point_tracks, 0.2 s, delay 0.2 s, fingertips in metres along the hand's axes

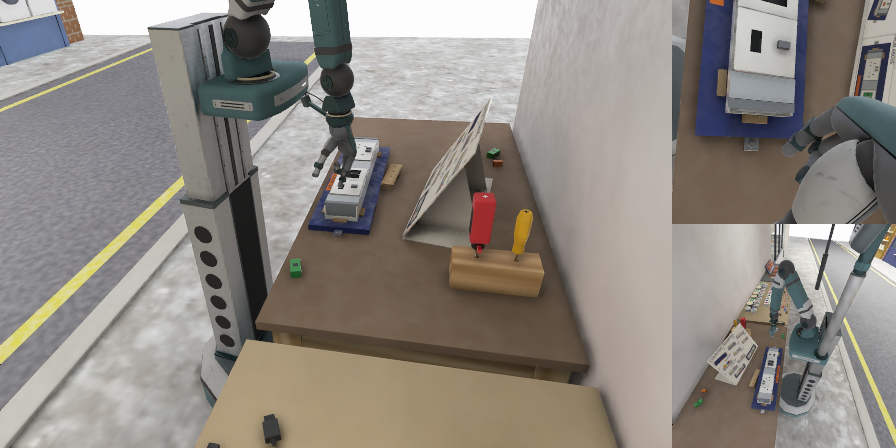R -16 -114 1113, -40 91 9, 66 21 72, 52, tips 15 1 125, 17 94 126, 5 43 82. Base. Camera 688, -3 -84 -54
0: (348.2, 131.6, 1.102)
1: (318.6, 172.4, 1.087)
2: (338.1, 180.9, 1.139)
3 thumb: (0.015, 0.001, 0.125)
4 index: (0.017, 0.094, 0.126)
5 middle: (0.005, 0.043, 0.082)
base: (0.000, 0.000, 0.000)

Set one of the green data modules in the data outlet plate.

0: (348.2, 131.6, 1.102)
1: (312.3, 169.7, 1.071)
2: (343.6, 183.3, 1.155)
3 thumb: (0.015, -0.012, 0.123)
4 index: (0.024, 0.105, 0.125)
5 middle: (0.006, 0.102, 0.126)
